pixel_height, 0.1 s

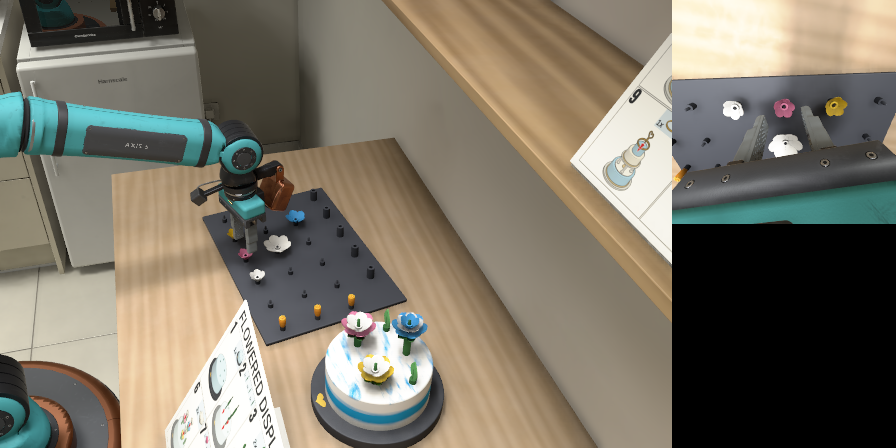R -176 917 1133, 1 100 0, -58 0 81, 45. Camera 982, 1 61 79, 100 -1 0

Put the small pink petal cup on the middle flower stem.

R243240060501500500500
